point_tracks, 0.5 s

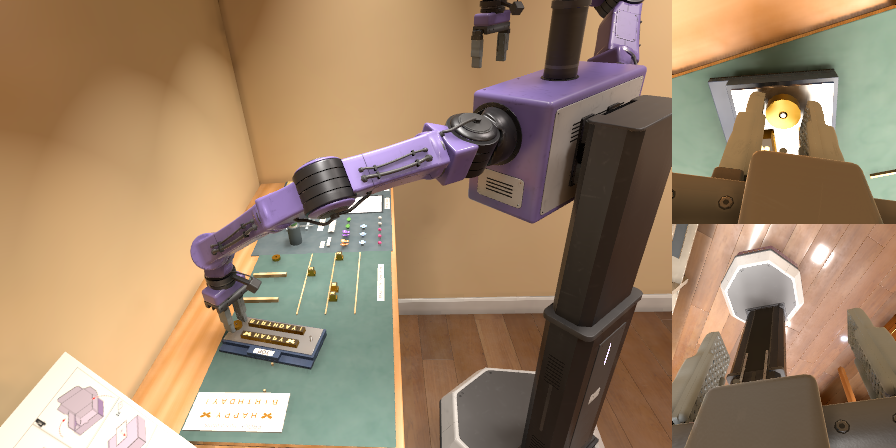R 437 -468 1166, 11 86 50, 83 -36 43, 94. L -244 237 994, 11 86 50, 55 -47 69, 30. Base. Camera 729, -11 -86 -50
0: (491.5, 11.9, 1.106)
1: (474.6, 62.7, 1.142)
2: (501.1, 55.3, 1.191)
10: (222.4, 281.5, 0.934)
11: (241.8, 313.9, 1.011)
12: (227.0, 327.0, 0.976)
base: (0.000, 0.000, 0.000)

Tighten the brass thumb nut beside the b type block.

0: (491.6, 11.9, 1.106)
1: (474.6, 62.7, 1.142)
2: (501.2, 55.3, 1.191)
10: (222.6, 281.6, 0.934)
11: (237.7, 317.8, 1.001)
12: (231.8, 323.1, 0.987)
